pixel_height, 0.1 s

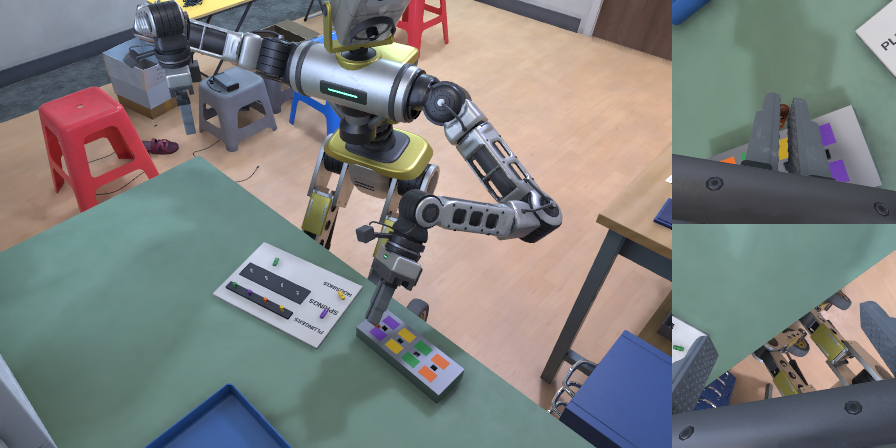R -329 622 1024, 0 100 0, -31 0 95, 110. L 63 780 598, -40 72 -57, -19 54 82, 8. Base. Camera 879, 0 68 73, 100 1 0

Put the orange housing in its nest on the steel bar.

R186113257 L384318100499492517499 B500500500
